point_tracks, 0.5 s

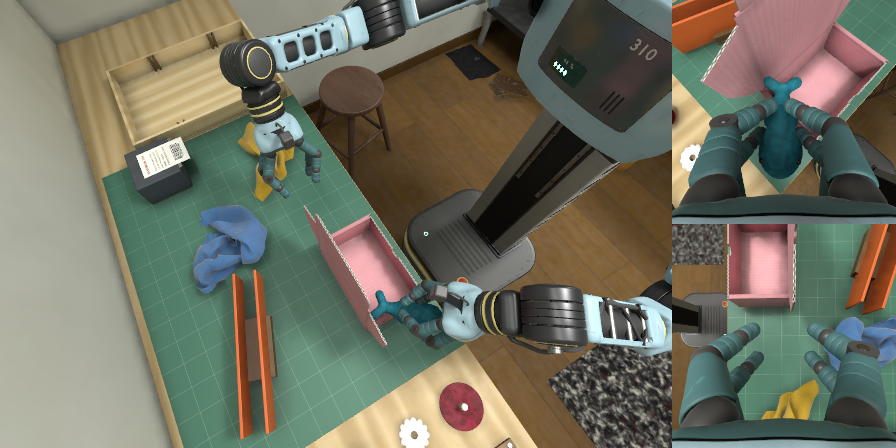R -77 -86 656, 28 75 60, -87 46 -17, 48, tips 19 -32 131, 19 32 131, -19 32 131, -19 -32 131. L 135 150 582, -58 18 79, 29 -87 40, 5, tips 19 7 131, 19 -14 131, -19 -28 132, -19 19 132. Base. Camera 731, -4 -41 -91
0: (272.0, 122.7, 0.584)
1: (311.2, 171.9, 0.662)
2: (280.4, 187.0, 0.651)
3: (0.019, -0.032, 0.131)
4: (0.019, 0.032, 0.131)
5: (-0.019, 0.032, 0.131)
6: (-0.019, -0.032, 0.131)
10: (475.6, 311.0, 0.487)
11: (413.9, 301.9, 0.587)
12: (411.2, 315.6, 0.577)
13: (0.019, 0.007, 0.131)
14: (0.019, -0.014, 0.131)
15: (-0.019, -0.028, 0.132)
16: (-0.019, 0.019, 0.132)
base: (0.000, 0.000, 0.000)

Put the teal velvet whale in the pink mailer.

0: (271.7, 122.7, 0.585)
1: (311.2, 171.8, 0.662)
2: (280.1, 187.1, 0.651)
4: (0.019, 0.033, 0.131)
5: (-0.019, 0.033, 0.131)
6: (-0.019, -0.033, 0.131)
10: (419.0, 292.5, 0.512)
11: (386.5, 269.0, 0.627)
12: (378.3, 275.3, 0.622)
13: (0.019, 0.000, 0.131)
14: (0.019, -0.004, 0.132)
15: (-0.019, -0.024, 0.131)
16: (-0.019, 0.016, 0.131)
